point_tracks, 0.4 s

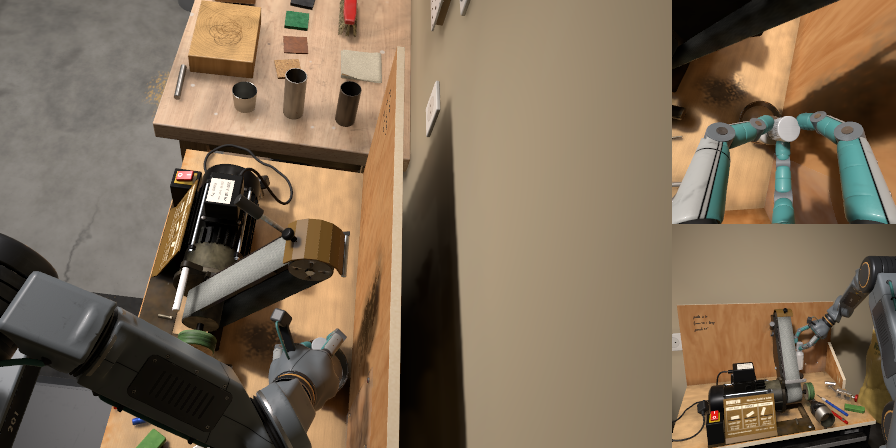R -24 194 876, 19 -12 97, 96 24 -16, 28, tips 0 -21 146, 22 12 146, -17 8 146. Camera 1015, 12 -54 -83
0: (299.3, 382.3, 0.759)
1: (304.5, 347.3, 0.880)
2: (334.5, 355.9, 0.872)
3: (0.000, -0.021, 0.146)
4: (0.022, 0.012, 0.146)
5: (-0.017, 0.008, 0.146)

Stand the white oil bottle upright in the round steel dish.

0: (304.6, 375.1, 0.780)
1: (314.1, 343.2, 0.899)
2: (334.2, 349.0, 0.894)
3: (-0.001, -0.012, 0.142)
4: (0.019, 0.008, 0.145)
5: (-0.009, 0.001, 0.141)
